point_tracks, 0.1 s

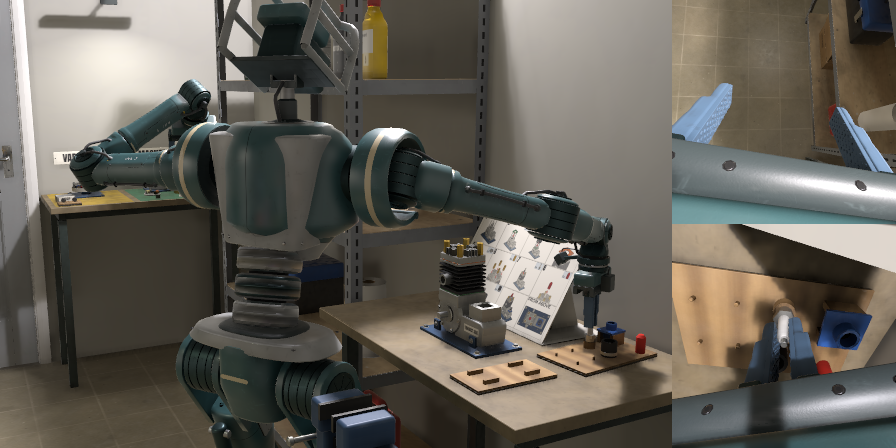R 576 220 1741, 1 98 18, 62 -15 77, 11. L -376 -184 2026, -16 61 77, 97 -5 24, 95. Base. Camera 612, -1 -98 -18
0: (592.1, 268.7, 1.719)
1: (587.1, 322.0, 1.729)
2: (592.1, 318.6, 1.753)
10: (193.0, 120.3, 1.933)
11: (214.0, 152.3, 2.040)
12: (169.7, 153.5, 2.012)
base: (0.000, 0.000, 0.000)

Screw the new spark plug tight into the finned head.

0: (591.7, 258.6, 1.715)
1: (587.1, 311.9, 1.726)
2: (591.3, 308.9, 1.748)
